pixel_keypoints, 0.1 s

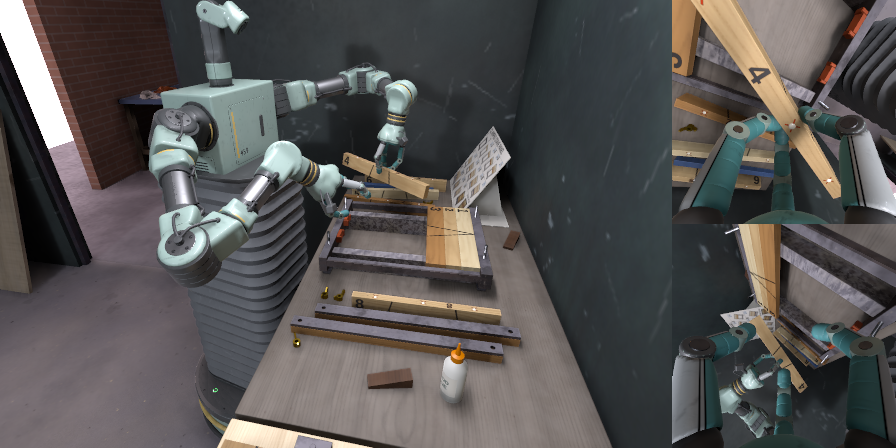R 44 -69 970, 67 29 68, -73 11 67, 72, tips 0 -44 147, 38 22 146, -38 22 147. L 164 -185 1251, -17 90 40, -71 17 -68, 12, tips 0 26 147, 6 -6 145, -5 -6 146. Base. Camera 663, -3 -88 -48

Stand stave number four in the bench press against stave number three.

R484433500t500500500i500500500m500500500 L555371455541425455545425448t500480491i483512487m518513486 B500500500
